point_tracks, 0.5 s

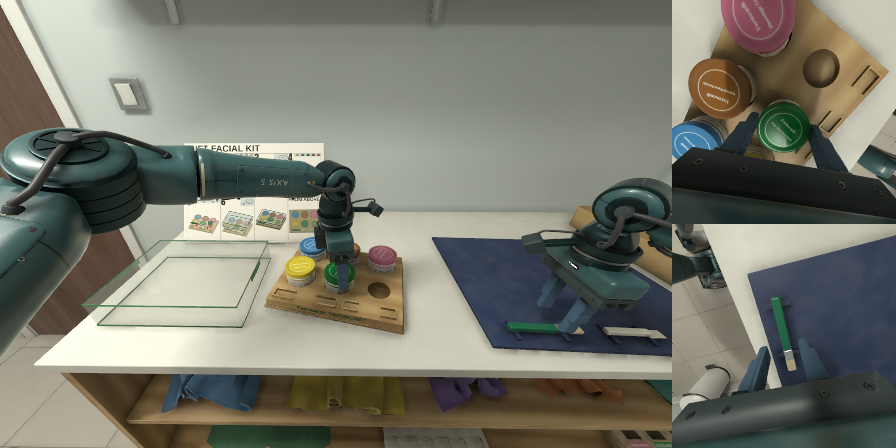R 385 155 408, 0 87 50, 4 -50 86, 40. L 9 103 513, 7 85 52, 13 51 -85, 69. Base. Camera 400, 0 -87 -49
0: (593.9, 257.6, 0.347)
1: (570.2, 327.3, 0.381)
2: (543.2, 298.5, 0.434)
10: (335.5, 223.3, 0.451)
11: (342.4, 284.6, 0.475)
12: (336.4, 257.1, 0.551)
base: (0.000, 0.000, 0.000)

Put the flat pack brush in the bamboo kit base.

0: (593.1, 257.5, 0.349)
1: (569.7, 327.1, 0.382)
2: (542.8, 298.5, 0.435)
10: (335.9, 229.0, 0.457)
11: (325.9, 283.7, 0.498)
12: (351.6, 266.0, 0.540)
